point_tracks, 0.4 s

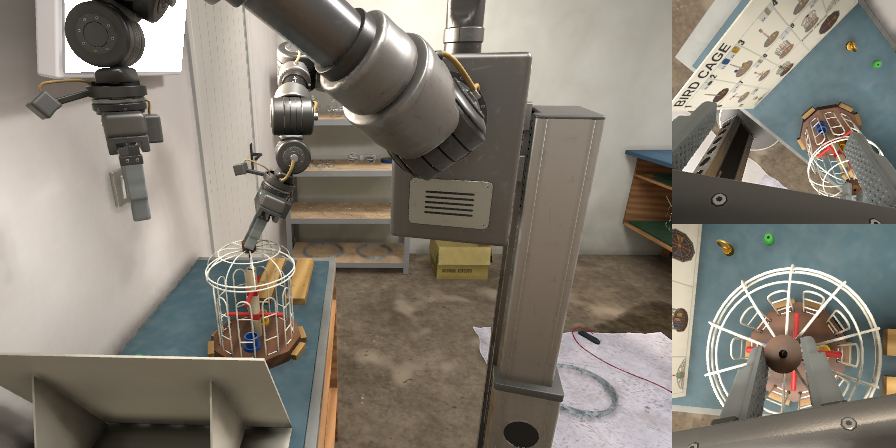R -187 35 928, -46 86 20, -21 -33 92, 29. L -278 -34 593, 1 94 34, -48 -30 83, 110. Base. Camera 1451, -1 -94 -34
0: (273.2, 190.9, 0.904)
1: (249.7, 243.3, 0.905)
2: (249.1, 235.1, 0.951)
10: (119.9, 109.7, 0.552)
11: (132.0, 187.7, 0.647)
12: (140.3, 211.0, 0.539)
base: (0.000, 0.000, 0.000)

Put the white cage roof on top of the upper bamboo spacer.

0: (273.6, 195.2, 0.906)
1: (250.0, 245.0, 0.921)
2: (249.7, 241.4, 0.940)
10: (120.2, 109.6, 0.552)
11: (132.2, 187.6, 0.647)
12: (140.6, 210.9, 0.539)
